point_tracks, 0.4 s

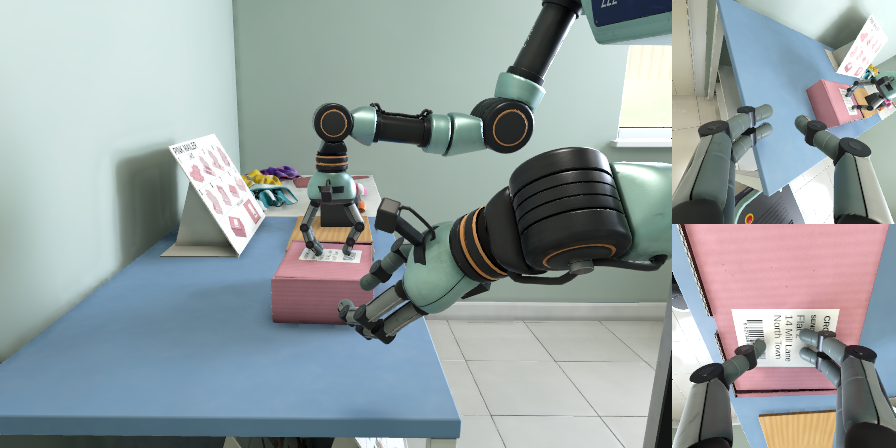R -8 44 967, 0 97 24, -100 -2 6, 36, tips 0 -29 146, 12 24 146, -12 25 146. L 31 76 533, -57 37 73, 36 -69 63, 24, tips 0 21 145, 12 -20 147, -12 -20 146. Base. Camera 373, 0 -97 -24
0: (330.7, 183.9, 0.938)
1: (345.5, 246.1, 0.966)
2: (316.2, 245.5, 0.969)
3: (0.000, -0.029, 0.146)
4: (0.012, 0.024, 0.146)
5: (-0.012, 0.025, 0.146)
10: (447.8, 259.9, 0.445)
11: (370.5, 279.5, 0.546)
12: (357.0, 312.0, 0.519)
13: (0.000, 0.021, 0.145)
14: (0.012, -0.020, 0.147)
15: (-0.012, -0.020, 0.146)
base: (0.000, 0.000, 0.000)

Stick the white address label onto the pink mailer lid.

0: (330.2, 185.4, 0.939)
1: (361.6, 247.6, 0.964)
2: (299.9, 246.8, 0.972)
3: (0.000, -0.049, 0.146)
4: (0.012, 0.068, 0.143)
5: (-0.012, 0.067, 0.143)
10: (446.6, 260.1, 0.445)
11: (369.5, 280.0, 0.547)
12: (356.2, 312.0, 0.520)
13: (0.000, 0.020, 0.145)
15: (-0.012, -0.021, 0.146)
